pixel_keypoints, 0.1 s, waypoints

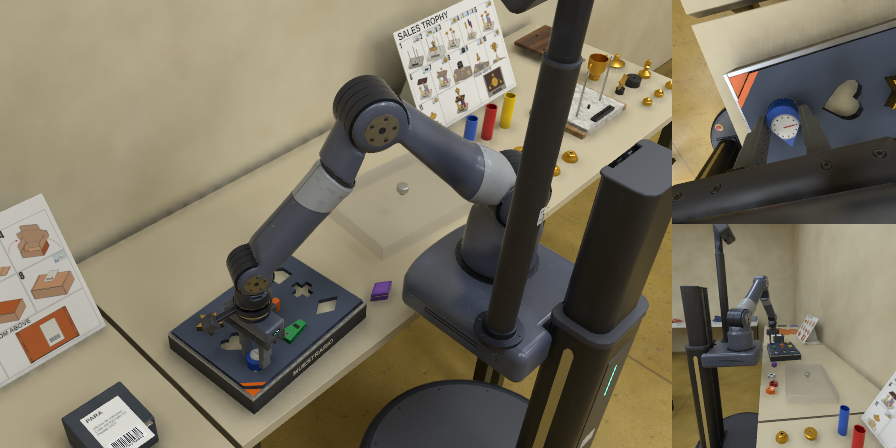R -150 246 1482, -2 76 65, -76 -43 48, 34. Base. Camera 1232, 2 -76 -65

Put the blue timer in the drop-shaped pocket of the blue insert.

R417633504424702509416694498 B500500500
